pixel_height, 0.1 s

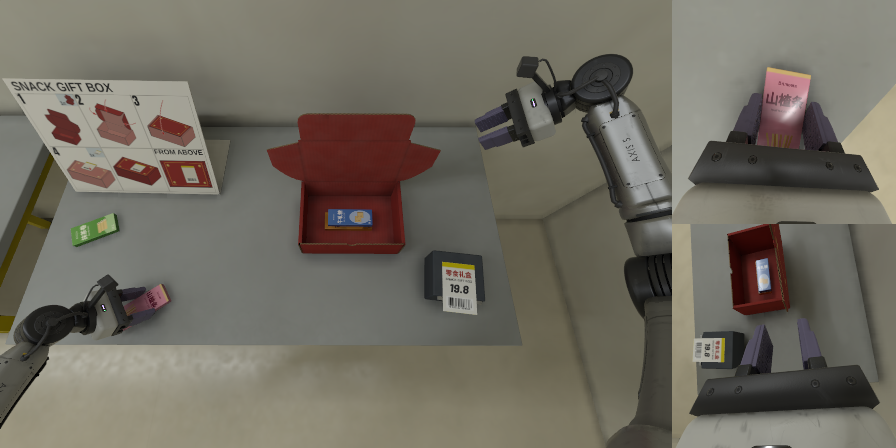R 300 472 380, -74 67 0, 0 0 100, 34. L -474 727 73, 50 80 34, 57 -1 -82, 51. Head 0 69. Camera 752, 0 93 36, 100 0 0

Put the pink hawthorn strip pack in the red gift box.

R485131280 L153291045501506495493 E499500
